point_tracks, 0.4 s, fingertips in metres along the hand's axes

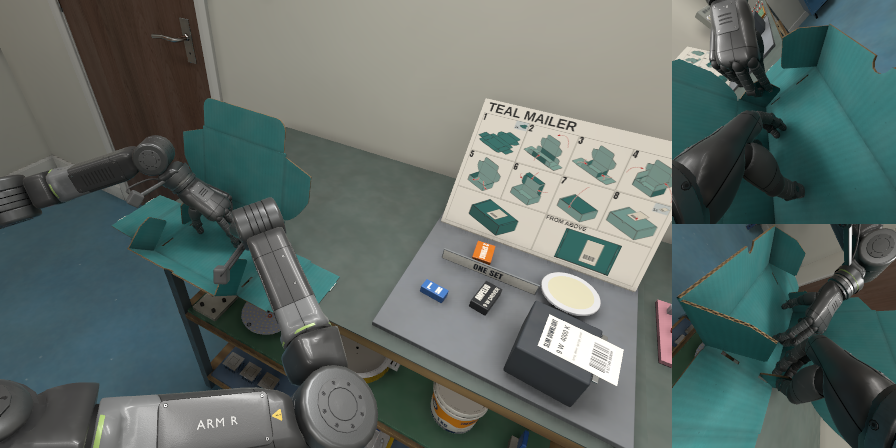R -151 46 850, 30 41 86, -77 -43 47, 0, tips 13 39 124, 25 50 125, 4 52 124, -10 42 57, -22 41 51. L -271 25 927, 4 67 74, -94 -23 26, 84, tips 14 4 124, 25 -98 124, 6 -93 125, -10 -40 63, -22 -39 57. Base. Camera 1441, 3 -76 -65
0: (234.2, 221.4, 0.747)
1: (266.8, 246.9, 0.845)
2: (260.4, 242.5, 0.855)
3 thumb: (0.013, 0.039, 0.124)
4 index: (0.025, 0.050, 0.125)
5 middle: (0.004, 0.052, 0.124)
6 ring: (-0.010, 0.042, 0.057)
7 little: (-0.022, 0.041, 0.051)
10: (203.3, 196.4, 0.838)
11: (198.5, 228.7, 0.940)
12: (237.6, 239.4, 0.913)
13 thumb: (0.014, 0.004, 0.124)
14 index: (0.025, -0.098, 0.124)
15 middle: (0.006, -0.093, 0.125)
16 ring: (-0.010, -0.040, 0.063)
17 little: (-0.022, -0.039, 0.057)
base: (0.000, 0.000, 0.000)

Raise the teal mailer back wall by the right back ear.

0: (232.8, 231.1, 0.755)
1: (264.9, 256.0, 0.853)
2: (258.5, 251.6, 0.863)
3 thumb: (0.023, 0.069, 0.109)
4 index: (0.020, 0.038, 0.119)
5 middle: (0.005, 0.039, 0.118)
6 ring: (-0.010, 0.043, 0.056)
7 little: (-0.022, 0.042, 0.050)
10: (204.0, 202.2, 0.849)
11: (200.9, 233.9, 0.949)
12: (234.3, 243.5, 0.927)
13 thumb: (0.015, -0.001, 0.125)
14 index: (0.024, -0.094, 0.125)
15 middle: (0.006, -0.094, 0.125)
16 ring: (-0.010, -0.041, 0.064)
17 little: (-0.021, -0.039, 0.058)
